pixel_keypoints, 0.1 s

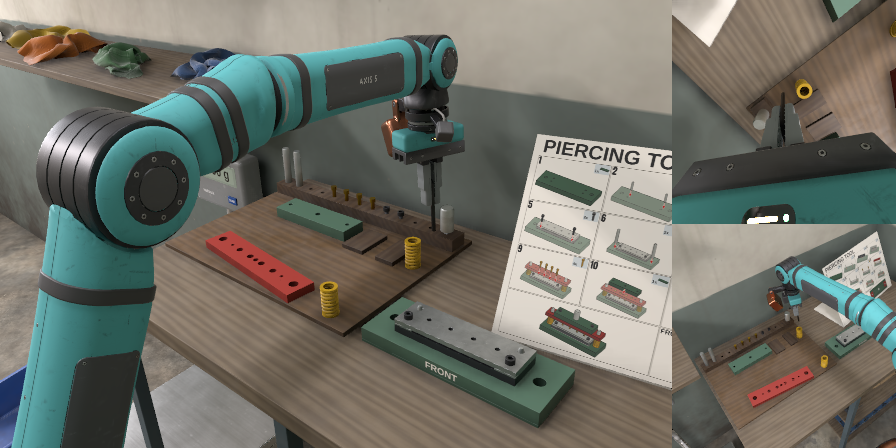R 161 -46 1050, 10 92 38, -91 23 -33, 5. Base. Camera 572, -6 -89 -45

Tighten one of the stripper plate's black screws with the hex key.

R604371432611478436600482438 B500500500
